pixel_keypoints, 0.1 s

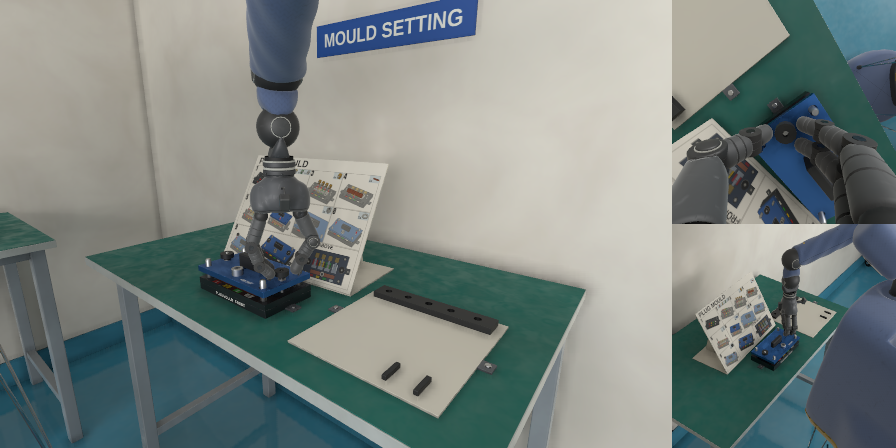R -105 81 758, 0 97 25, -98 4 -18, 29, tips 0 -26 176, 15 25 178, -15 26 178. Base. Camera 1136, -1 -97 -26

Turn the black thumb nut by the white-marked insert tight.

R444470502456556514434563488t500500500i500500500m500500500 B500500500
